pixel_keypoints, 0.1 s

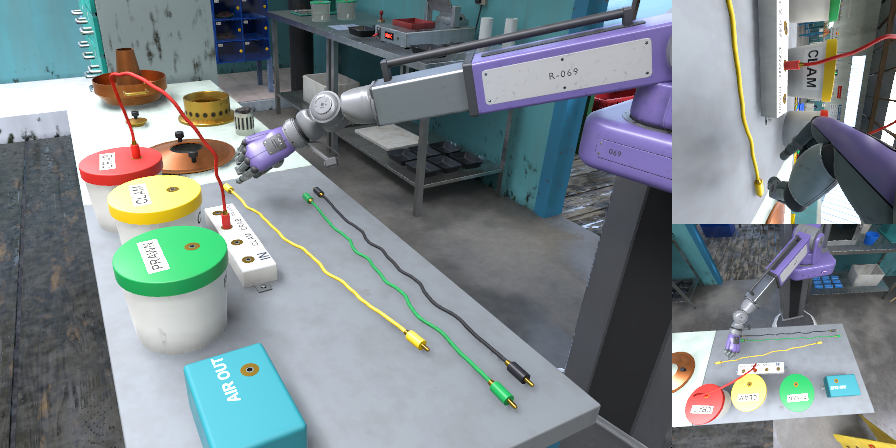R -188 -102 1165, -52 36 78, -70 33 -63, 12, tips 15 26 122, 15 69 123, 7 36 86, -8 32 78, -18 32 71. Base. Camera 521, 0 -88 -47

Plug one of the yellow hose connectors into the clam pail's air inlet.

R416393531406424534391430534t500500500i500500500m500500500r500500499l500500500
